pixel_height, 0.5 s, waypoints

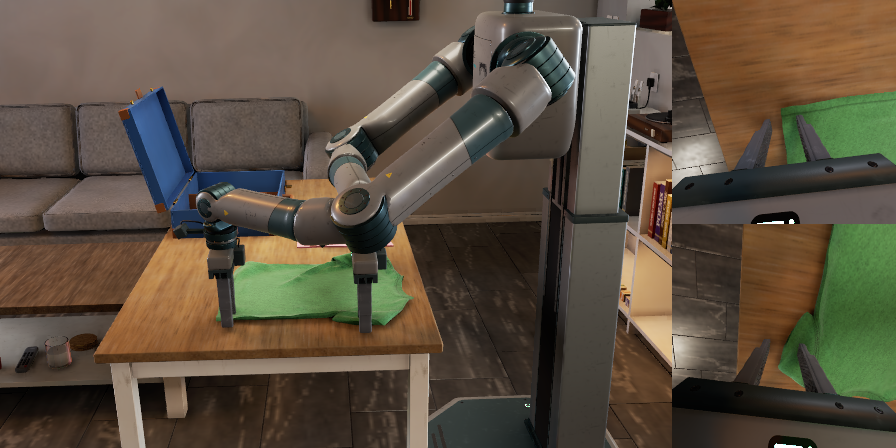R 43 682 1409, 0 100 9, -2 -9 100, 50. L -247 684 1448, 0 100 6, -3 -6 100, 45. Base. Camera 701, -1 32 95, 100 2 0

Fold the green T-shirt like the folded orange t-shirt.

R364321013501500500500 L228316012501501501500 B500500500
